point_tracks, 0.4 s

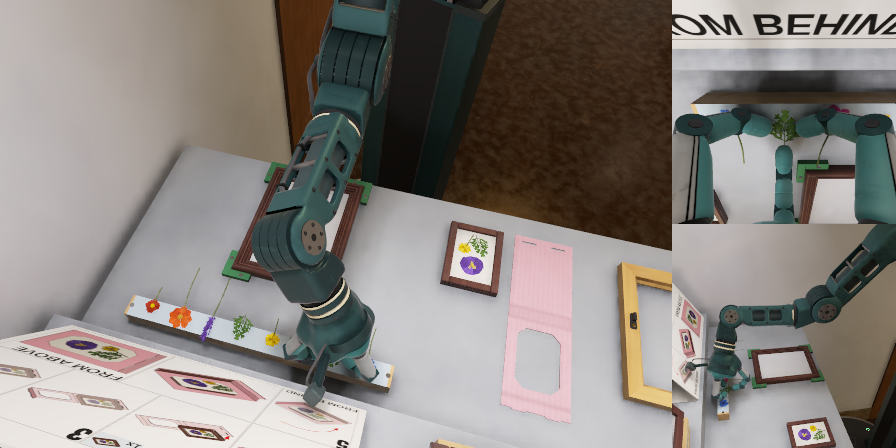R 0 182 698, 1 52 85, -70 -61 38, 28, tips 0 -23 136, 19 11 136, -19 11 136. Base. Camera 714, 0 -55 -84
0: (334.6, 319.9, 0.596)
1: (346.9, 360.8, 0.689)
2: (323.7, 337.3, 0.707)
3: (0.000, -0.023, 0.136)
4: (0.019, 0.011, 0.136)
5: (-0.019, 0.011, 0.136)
base: (0.000, 0.000, 0.000)

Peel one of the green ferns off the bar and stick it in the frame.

0: (334.7, 314.6, 0.581)
1: (343.5, 353.3, 0.677)
2: (327.1, 336.7, 0.690)
3: (0.000, -0.021, 0.135)
4: (0.017, 0.009, 0.134)
5: (-0.016, 0.009, 0.134)
base: (0.000, 0.000, -0.001)
